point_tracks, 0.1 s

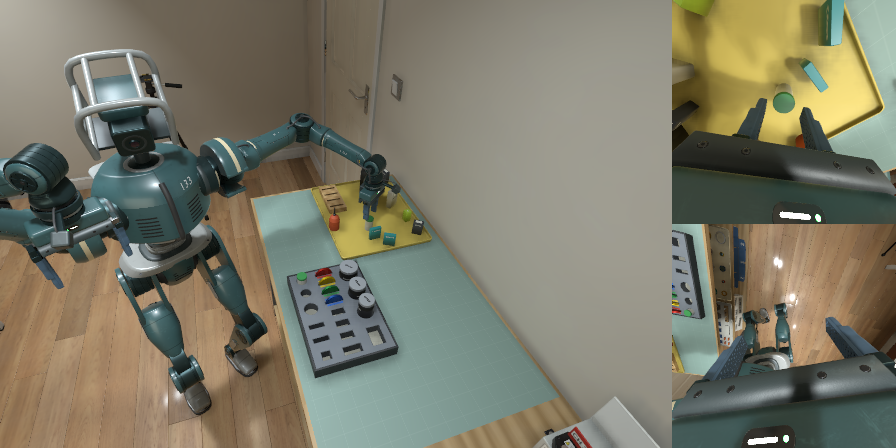R -450 75 701, -2 75 66, -73 44 -52, 110. L 127 -42 1416, -2 75 66, -56 54 -63, 47. Base. Camera 984, 2 -75 -66
0: (63.2, 213.6, 0.622)
1: (128.1, 246.8, 0.735)
2: (53.1, 281.3, 0.668)
10: (371.8, 185.5, 1.337)
11: (364.4, 216.4, 1.395)
12: (373.4, 207.1, 1.438)
base: (0.000, 0.000, 0.000)

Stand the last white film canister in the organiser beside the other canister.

0: (63.2, 213.6, 0.622)
1: (128.2, 246.8, 0.735)
2: (53.1, 281.3, 0.668)
10: (371.8, 186.8, 1.341)
11: (364.4, 217.6, 1.399)
12: (373.4, 208.2, 1.441)
